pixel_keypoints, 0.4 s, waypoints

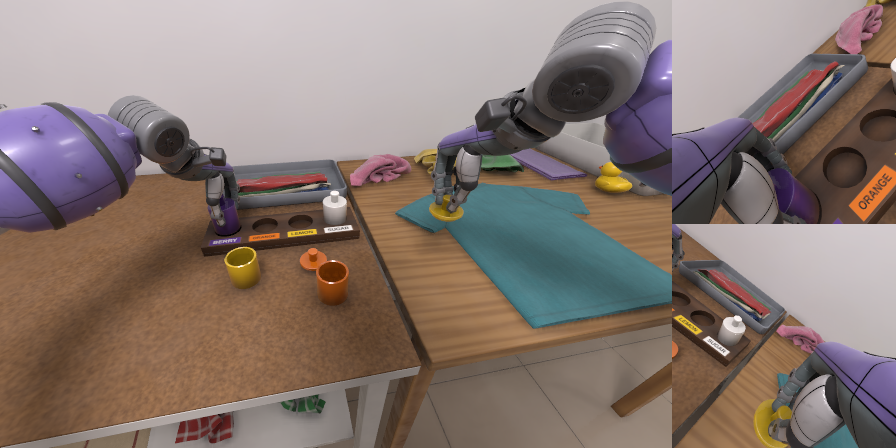R 175 -38 426, 0 80 60, -24 -58 78, 8, tips 16 34 124, 22 57 126, 4 56 125, -12 51 122. L -223 -28 557, 0 80 59, -6 59 -80, 44, tips 15 -12 124, 21 -70 125, 4 -73 126, -12 -66 122. Base. Head -11 35. Camera 368, 0 -81 -58

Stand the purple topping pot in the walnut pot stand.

R633346499614467507606458493t502511496i499491497m500497499r500500500 L376402511387493521397474498t500482498i499509498m500506498r500502499 B500500500
